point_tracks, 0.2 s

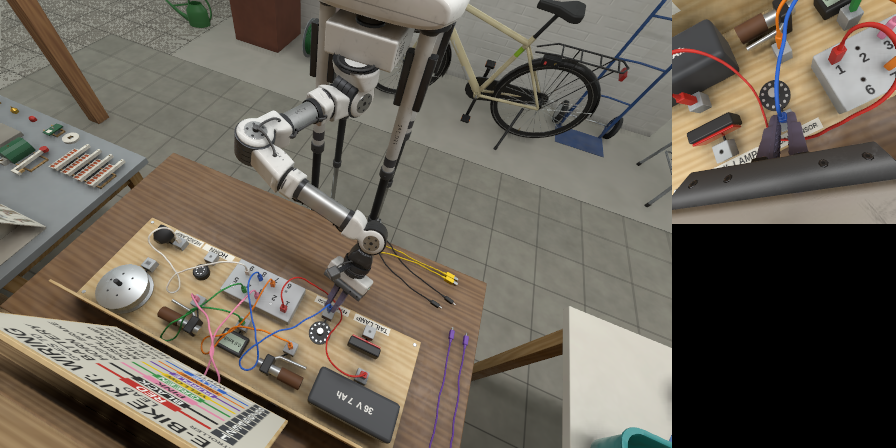R -10 212 804, -43 81 40, -78 -56 29, 11. Base. Camera 1658, 9 -56 -83
0: (351.9, 269.8, 0.756)
1: (335.7, 307.7, 0.799)
2: (326.6, 300.2, 0.808)
base: (0.000, 0.000, 0.000)

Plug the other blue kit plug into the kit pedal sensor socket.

0: (351.4, 271.1, 0.761)
1: (333.8, 307.2, 0.807)
2: (328.0, 302.4, 0.813)
